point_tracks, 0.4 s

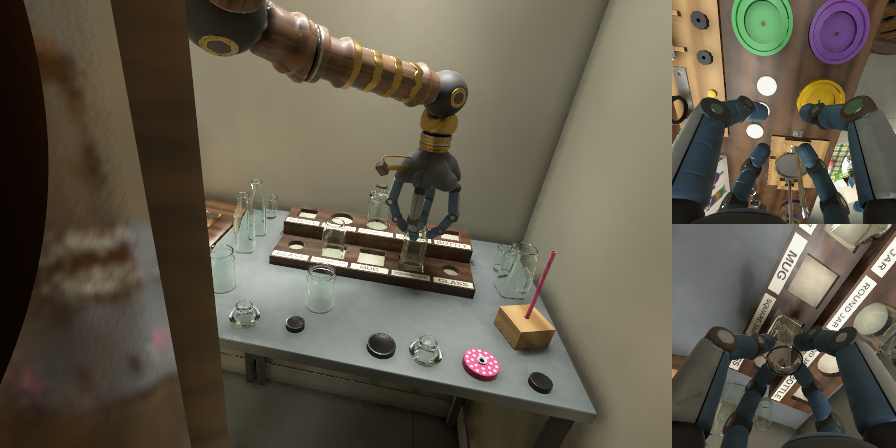R 181 8 814, -7 88 47, 43 -40 81, 38, tips 0 -28 179, 29 0 178, 0 30 179, -29 0 178. L -520 -77 762, -7 88 46, 65 40 -65, 59, tips 0 39 179, 40 0 179, 0 -39 179, -39 0 179. Base. Camera 493, 7 -88 -47
0: (427.1, 175.6, 0.758)
1: (413.4, 232.2, 0.790)
2: (420.1, 221.5, 0.838)
3: (0.000, -0.028, 0.179)
4: (0.029, 0.000, 0.178)
5: (0.000, 0.030, 0.179)
6: (-0.029, 0.000, 0.178)
10: (68.3, 127.3, 0.706)
11: (87.7, 192.1, 0.737)
12: (79.6, 179.5, 0.788)
13: (0.000, 0.039, 0.179)
14: (0.040, 0.000, 0.179)
15: (0.000, -0.039, 0.179)
16: (-0.039, 0.000, 0.179)
base: (0.000, 0.000, 0.000)

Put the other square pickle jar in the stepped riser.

0: (425.2, 184.5, 0.767)
1: (412.6, 238.7, 0.805)
2: (417.7, 230.4, 0.841)
3: (0.000, -0.016, 0.173)
4: (0.014, 0.000, 0.170)
5: (0.000, 0.012, 0.170)
6: (-0.013, 0.001, 0.170)
10: (68.5, 127.3, 0.707)
11: (87.8, 192.1, 0.737)
12: (79.7, 179.5, 0.788)
15: (0.000, -0.040, 0.179)
16: (-0.040, 0.000, 0.179)
